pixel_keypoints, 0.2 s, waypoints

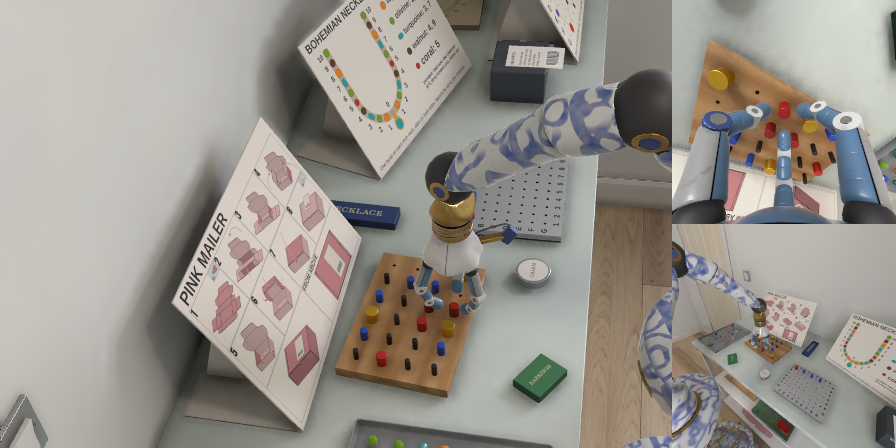R 187 117 1541, 9 73 68, -31 67 -67, 34, tips 0 -25 147, 22 13 147, -22 13 146. Camera 2017, -10 -73 -67

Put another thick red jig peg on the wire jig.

R615537506618601503613632507t500505500i496497500m503498500
